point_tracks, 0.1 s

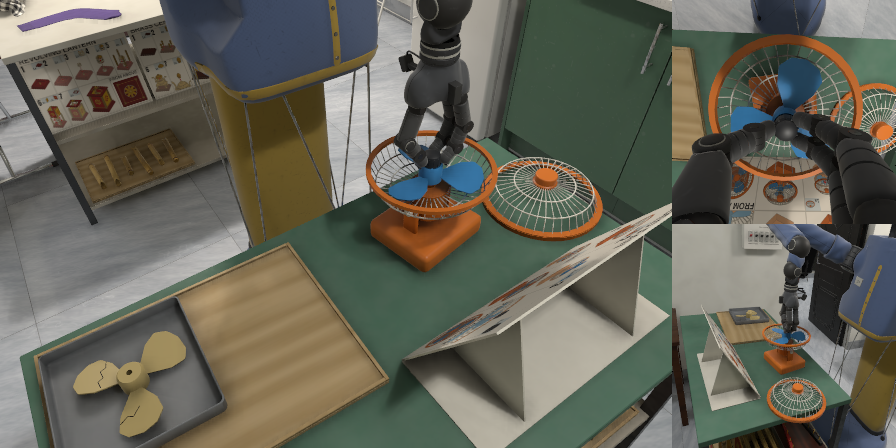R 165 -123 904, 6 72 70, 86 -39 33, 19, tips 0 -21 175, 15 20 177, -15 20 178. Camera 755, -5 -71 -70
0: (435.3, 90.7, 0.821)
1: (421.1, 156.3, 0.898)
2: (438.9, 148.5, 0.911)
3: (0.000, -0.021, 0.175)
4: (0.015, 0.020, 0.177)
5: (-0.015, 0.020, 0.178)

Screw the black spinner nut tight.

0: (434.4, 90.0, 0.821)
1: (423.1, 153.2, 0.902)
2: (435.8, 150.1, 0.907)
3: (0.000, 0.010, 0.159)
4: (0.015, -0.004, 0.166)
5: (-0.015, -0.005, 0.166)
